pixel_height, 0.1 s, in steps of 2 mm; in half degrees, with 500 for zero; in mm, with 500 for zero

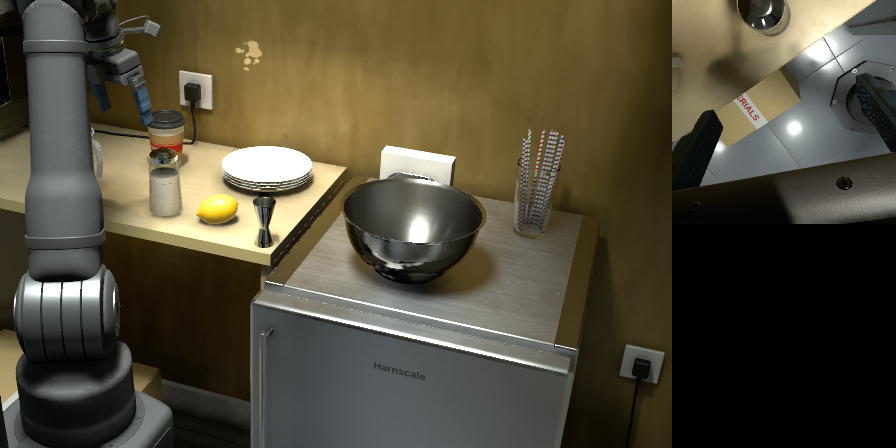R -363 562 1533, 16 98 16, 77 -2 -63, 110. Camera 1652, 2 45 89, 100 -4 0

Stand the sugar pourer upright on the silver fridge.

R138122527507511495500
